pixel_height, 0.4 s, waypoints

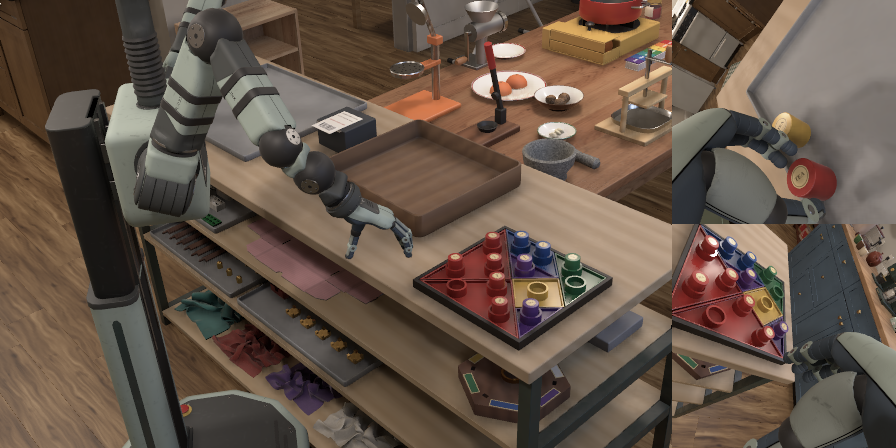R 1 835 1237, 0 100 0, 99 0 11, 81, tips 13 -10 103, 18 89 104, 3 90 105, -11 90 102. L -503 994 2229, 0 100 -1, 64 -1 -77, 39, tips 13 -13 105, 20 -66 106, 5 -65 105, -8 -34 55. Base. Camera 1039, -5 53 85, 100 9 0

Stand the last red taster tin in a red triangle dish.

R377249203t500500500r500500500 L191117035500500500485t500494500i500511500m500508500r500500499 B500500500
